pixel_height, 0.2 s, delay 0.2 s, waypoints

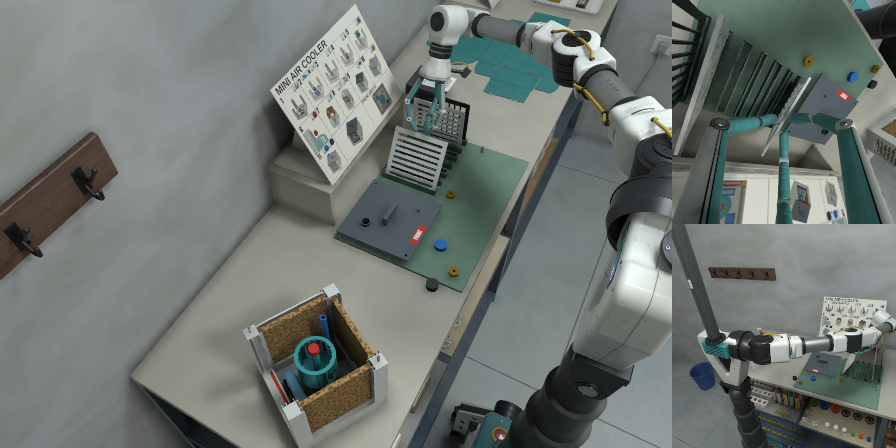R 171 1049 1180, -20 92 -33, -47 -39 -79, 25, tips 0 -19 199, 16 9 199, -17 10 200. Base. Camera 1217, -5 78 63, 100 7 0

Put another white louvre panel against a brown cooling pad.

R420134152500500500493t500504499i497499500m505497499 B500500500
